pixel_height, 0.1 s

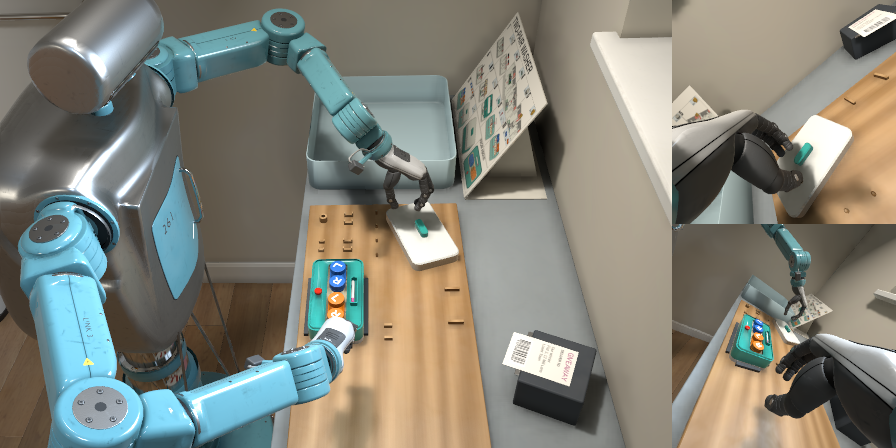R -50 937 681, 1 97 25, 46 -22 86, 33, tips 15 23 125, 24 71 125, 6 71 125. L 100 949 1079, -1 100 -5, -100 -1 0, 32, tips 15 -23 125, 24 -70 126, 6 -71 125. Base. Camera 1067, -3 68 73, 100 5 0

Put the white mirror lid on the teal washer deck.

R334357130500500500501t500500500i500500500m500500500 L417202118505475500498t500498500i500500500m500501500 B500500500
